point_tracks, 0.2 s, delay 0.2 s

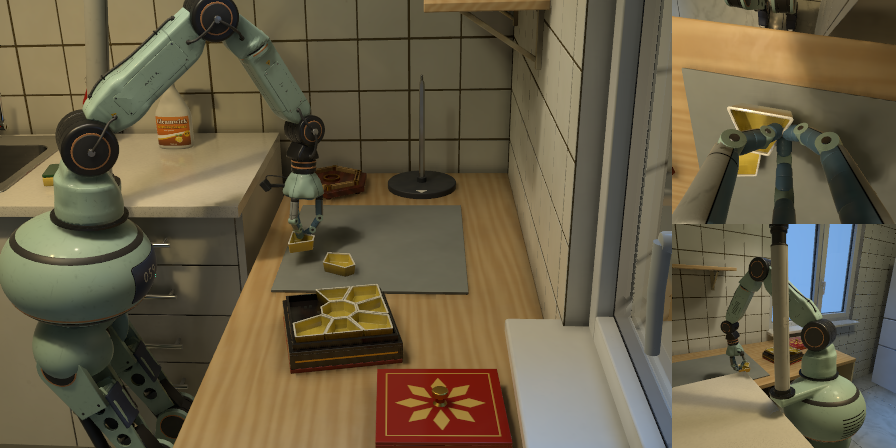R -81 20 2056, -3 96 27, 47 -22 85, 0, tips 0 -10 146, 5 3 145, -5 3 145. Base. Camera 876, -4 -92 -38
0: (302.4, 182.8, 2.024)
1: (299.4, 232.5, 2.048)
2: (303.6, 230.5, 2.065)
3: (0.000, -0.010, 0.146)
4: (0.005, 0.003, 0.145)
5: (-0.005, 0.003, 0.145)
base: (0.000, 0.000, 0.000)

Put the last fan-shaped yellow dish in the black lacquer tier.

0: (301.7, 173.7, 1.950)
1: (296.4, 226.4, 1.963)
2: (305.0, 222.4, 1.999)
3: (0.000, 0.010, 0.133)
4: (-0.020, -0.011, 0.123)
5: (0.019, -0.011, 0.123)
